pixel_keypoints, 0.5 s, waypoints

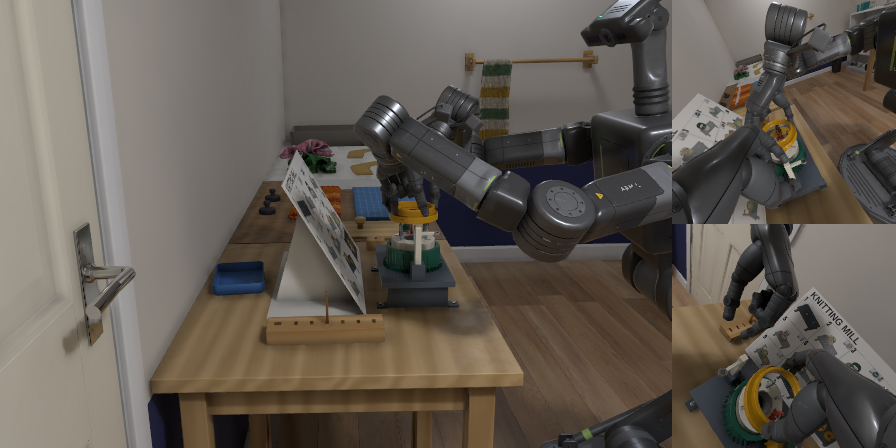R 161 -40 1302, 2 97 24, -94 10 -33, 78, tips 16 1 124, 24 94 126, 6 94 125, -10 43 56, -22 42 51. L 160 -34 1176, 39 86 33, 4 34 -94, 13, tips 15 -27 124, 16 -67 126, 7 -43 74, -10 -40 66, -22 -39 60. Base. Camera 498, -2 -96 -26

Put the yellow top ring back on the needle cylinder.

R579399504594481503559487506t502541495i498477500m500478498r500499500l500500500 L561385500586476498583466502t500500500i500500500m500500499r500500500l501500500
